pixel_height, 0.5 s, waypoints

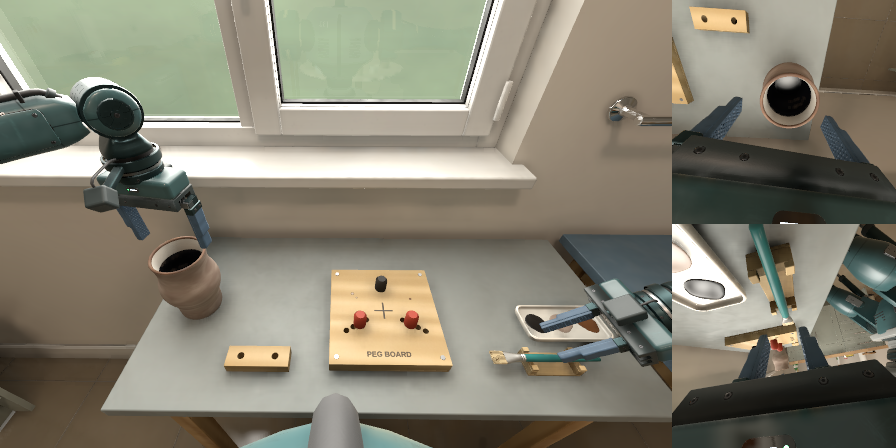R 364 444 233, -77 64 0, 0 0 -100, 40. L -276 322 354, 1 100 0, -98 1 18, 108. Base. Head 0 40. Camera 518, 0 64 77, 100 0 0

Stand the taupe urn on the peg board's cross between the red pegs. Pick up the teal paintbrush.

R553346058500501500496 L171240180500500501500 B500500500 E499500
